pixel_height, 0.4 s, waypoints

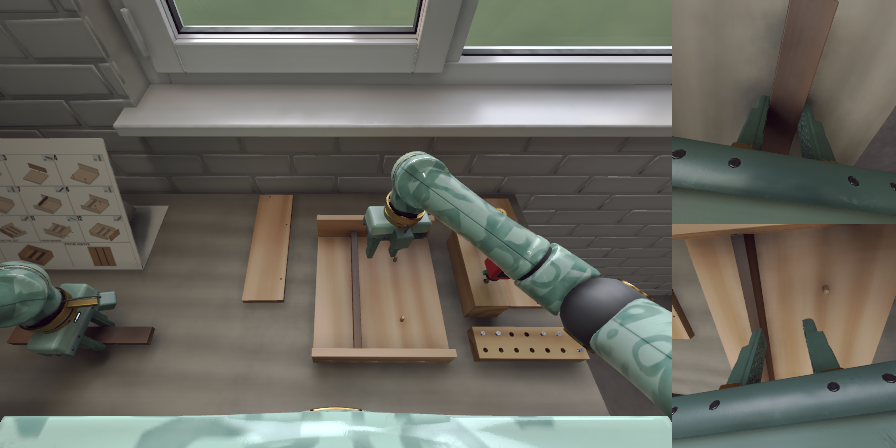R 95 558 323, -16 99 -4, 97 17 16, 40. L -458 622 170, 0 100 0, -1 0 -100, 31. Base. Head 0 55. Camera 663, 0 82 57, 100 0 0

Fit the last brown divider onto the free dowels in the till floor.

R334247206478525541500 L133321093499538475469 B500500500 E500500
